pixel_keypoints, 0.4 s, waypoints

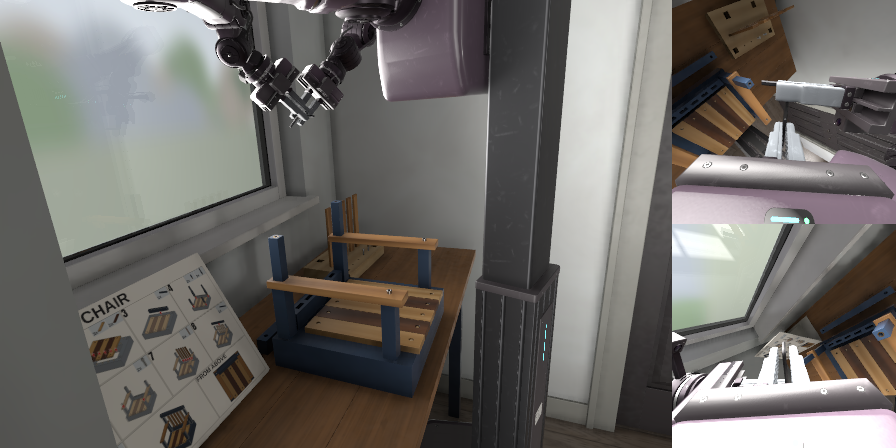R -94 -267 989, -58 81 -10, 67 54 51, 15. L -73 -262 938, 67 53 51, 57 -82 10, 4. Base. Camera 546, -7 -96 -29

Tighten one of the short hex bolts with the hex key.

R489285500459336504465344497 L430279499470329499467338500 B500500500
